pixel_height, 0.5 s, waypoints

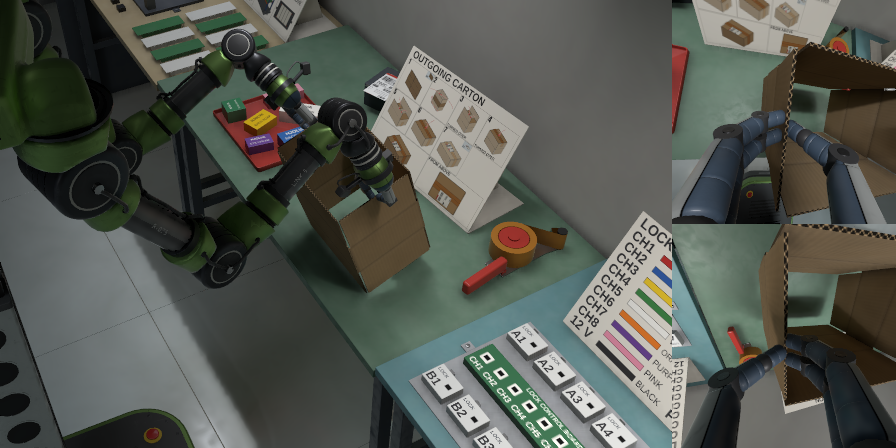R 102 1206 1351, 14 91 39, -65 -21 73, 0, tips 0 -6 142, 12 8 146, -12 7 146. L -36 1207 1580, 56 83 6, 46 -25 -85, 0, tips 0 8 144, 12 -6 146, -12 -7 146. Base. Camera 1513, 1 69 72, 100 -1 0

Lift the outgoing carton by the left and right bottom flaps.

R394192290480500533500t500522488i500473484m500477487 L328124290480500532500t500472482i500522487m500524487 B500500500
